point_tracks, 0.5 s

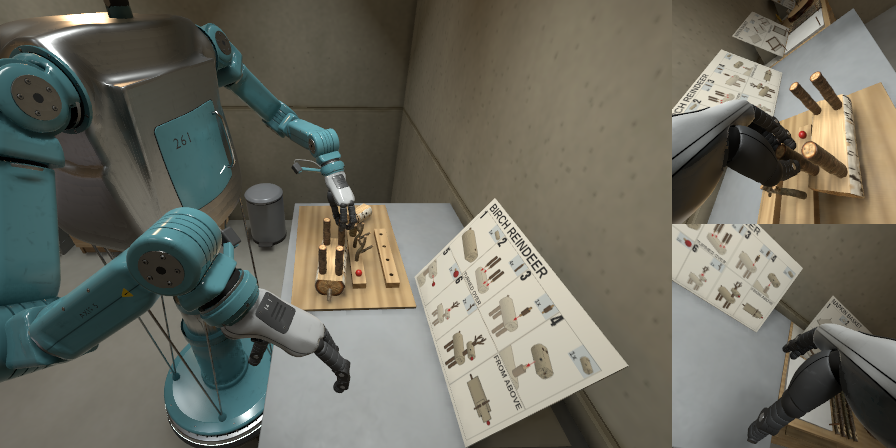R -52 189 426, -1 81 59, 97 14 -17, 96, tips 15 -12 123, 24 105 124, 6 106 125. L 14 0 888, 3 83 55, -53 -45 72, 14, tips 15 -33 124, 24 -61 125, 5 -62 125. Base. Camera 1460, 1 -81 -59
0: (289.1, 306.8, 0.356)
1: (254.4, 357.2, 0.436)
2: (338.5, 376.4, 0.416)
3: (0.015, -0.012, 0.123)
4: (0.024, 0.105, 0.124)
5: (0.006, 0.106, 0.125)
10: (339.3, 183.5, 0.822)
11: (336.9, 220.2, 0.900)
12: (343.5, 225.8, 0.876)
13: (0.015, -0.033, 0.124)
14: (0.024, -0.061, 0.125)
15: (0.005, -0.062, 0.125)
base: (0.000, 0.000, 0.000)

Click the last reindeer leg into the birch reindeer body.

0: (288.9, 306.4, 0.356)
1: (254.3, 356.9, 0.436)
2: (338.4, 376.1, 0.416)
4: (0.023, 0.105, 0.124)
10: (339.8, 171.6, 0.801)
11: (334.1, 208.2, 0.889)
12: (347.2, 217.9, 0.846)
13: (0.015, -0.017, 0.124)
14: (0.024, -0.078, 0.125)
15: (0.006, -0.077, 0.125)
